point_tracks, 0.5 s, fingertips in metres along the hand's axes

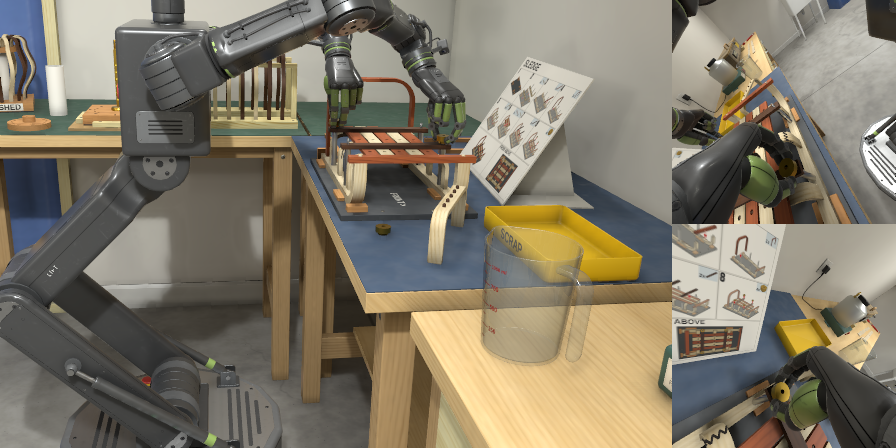R 221 -182 1445, -4 95 32, 69 26 -68, 20, tips 16 30 124, 24 64 125, 6 65 125, -10 40 63, -21 39 57. L -1 -234 1569, -3 94 33, -24 -33 91, 21, tips 14 -29 124, 24 -65 125, 6 -65 125, -10 -40 63, -21 -40 56. Base. Camera 1264, 4 -94 -33
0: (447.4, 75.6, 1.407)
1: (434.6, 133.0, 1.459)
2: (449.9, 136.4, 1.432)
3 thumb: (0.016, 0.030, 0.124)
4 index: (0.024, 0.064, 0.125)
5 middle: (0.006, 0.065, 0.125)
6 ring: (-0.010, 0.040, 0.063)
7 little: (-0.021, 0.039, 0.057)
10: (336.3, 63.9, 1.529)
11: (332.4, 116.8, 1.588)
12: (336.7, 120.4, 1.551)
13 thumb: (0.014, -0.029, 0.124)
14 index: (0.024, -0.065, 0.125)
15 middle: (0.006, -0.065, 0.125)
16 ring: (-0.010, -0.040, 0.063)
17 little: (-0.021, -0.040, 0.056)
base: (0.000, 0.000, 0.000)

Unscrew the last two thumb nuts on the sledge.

0: (448.0, 75.6, 1.405)
1: (436.5, 134.5, 1.443)
2: (448.5, 134.9, 1.444)
3 thumb: (0.016, 0.042, 0.121)
4 index: (0.023, 0.057, 0.124)
5 middle: (0.006, 0.058, 0.123)
6 ring: (-0.010, 0.041, 0.057)
7 little: (-0.021, 0.039, 0.053)
10: (336.4, 63.8, 1.529)
11: (329.4, 117.8, 1.574)
12: (339.3, 119.2, 1.563)
13 thumb: (0.017, -0.041, 0.121)
14 index: (0.023, -0.056, 0.123)
15 middle: (0.006, -0.060, 0.123)
16 ring: (-0.010, -0.041, 0.057)
17 little: (-0.021, -0.040, 0.053)
